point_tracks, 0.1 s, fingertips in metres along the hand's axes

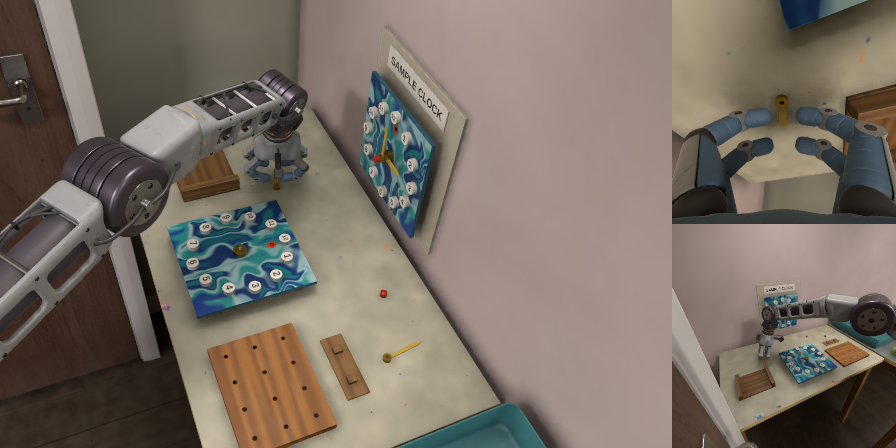R -129 -110 1319, -12 45 88, -99 4 -15, 24, tips 18 -20 131, 18 20 130, -18 20 130, -18 -20 130. Base. Camera 1723, 7 -68 -73
0: (276.2, 139.1, 1.213)
1: (284.6, 171.2, 1.322)
2: (264.1, 171.7, 1.315)
3 thumb: (0.018, -0.020, 0.131)
4 index: (0.018, 0.020, 0.130)
5 middle: (-0.018, 0.020, 0.130)
6 ring: (-0.018, -0.020, 0.130)
base: (0.000, 0.000, 0.000)

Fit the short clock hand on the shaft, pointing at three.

0: (276.4, 140.5, 1.216)
1: (285.0, 172.1, 1.326)
2: (264.4, 172.7, 1.319)
3 thumb: (0.018, -0.020, 0.130)
4 index: (0.018, 0.020, 0.131)
5 middle: (-0.018, 0.020, 0.131)
6 ring: (-0.018, -0.020, 0.131)
